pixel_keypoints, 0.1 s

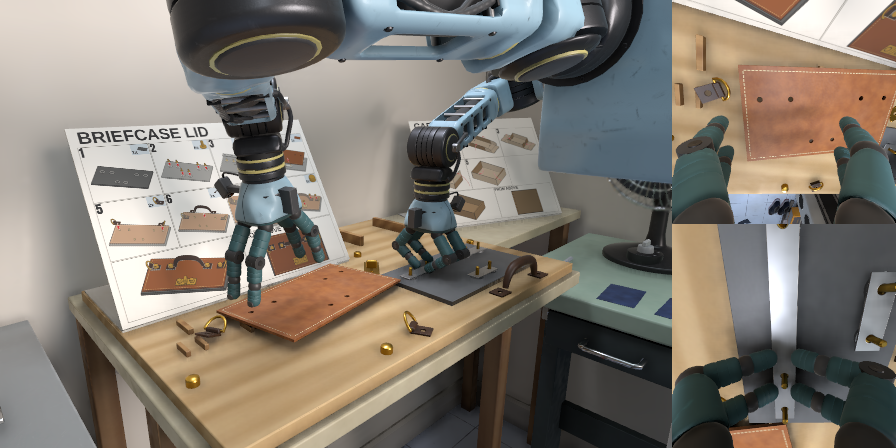R 164 86 812, 2 97 26, 67 18 -72, 11, tips 19 -13 109, 19 14 110, -19 14 109, -19 -13 109. L -79 64 628, 10 92 37, 59 -35 73, 112, tips 19 66 131, 19 -66 131, -19 -65 131, -19 66 131. Base. Camera 314, -1 -97 -26

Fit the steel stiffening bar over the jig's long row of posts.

R593471500586568495596572505t500506496i500490493m500490493r500510493 L426453498469548495408607506t500490500i500509500m500509500r500491500 B500500500
